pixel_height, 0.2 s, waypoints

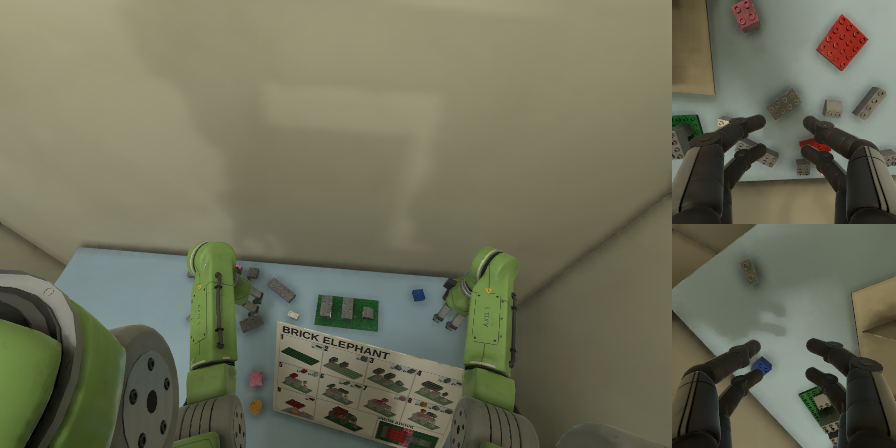R 306 816 292, -7 100 2, -55 -3 -83, 49, tips 18 -32 147, 18 32 147, -18 33 147, -18 -33 147. L -254 806 301, 0 100 0, -98 1 18, 39, tips 18 28 147, 18 -28 146, -18 -27 147, -18 28 146. Base. Camera 932, 0 81 58, 100 0 0

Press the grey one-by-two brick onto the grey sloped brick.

R463313103502482500499t500501500i500499500m500500500r500500500 L242304127500500500501t500500500i500500500m500501499r500500500 B500500500
